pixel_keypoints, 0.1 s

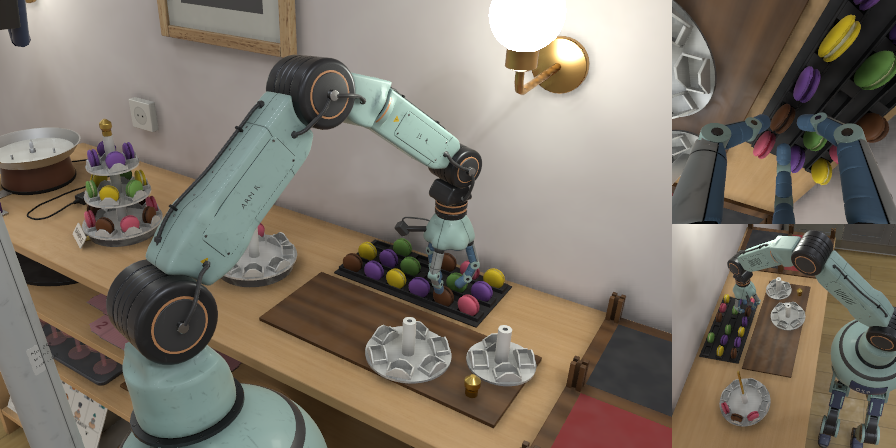R 216 111 1344, 1 88 48, 56 -40 72, 36, tips 0 -27 147, 23 13 147, -23 13 147. Base. Camera 1656, -1 -88 -48

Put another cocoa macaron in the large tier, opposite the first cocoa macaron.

R611513505600602504614581506t500500500i500500500m499500500
